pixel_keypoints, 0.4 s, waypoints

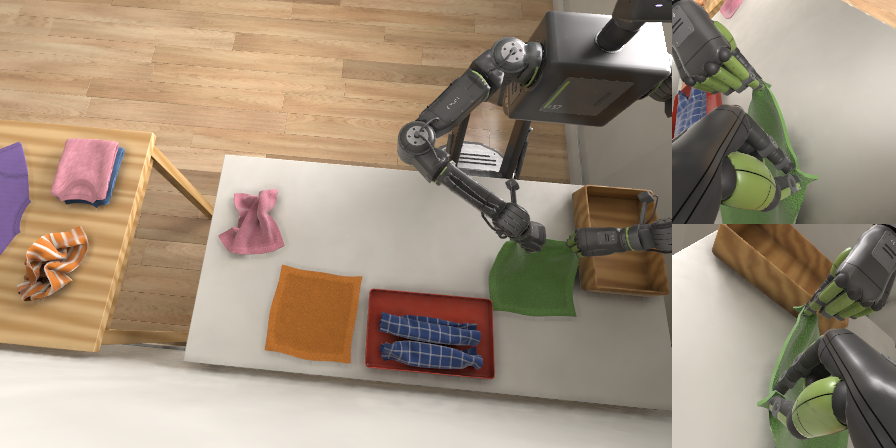R 517 39 1059, 0 28 96, 99 10 -3, 0, tips 16 40 123, 17 55 125, 7 45 62, -10 43 56, -22 42 51. L 673 56 1055, 0 29 96, 99 10 -3, 0, tips 15 -38 125, 16 -53 126, 6 -45 63, -10 -43 56, -22 -42 51. Base. Camera 1125, 0 -29 -96

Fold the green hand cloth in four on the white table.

R700481508675499507682500507t503527487i505473485m500500500r500500500l501500500 L762490507739509506729508506t504465483i507534481m500500500r500500500l500500500 B500500500
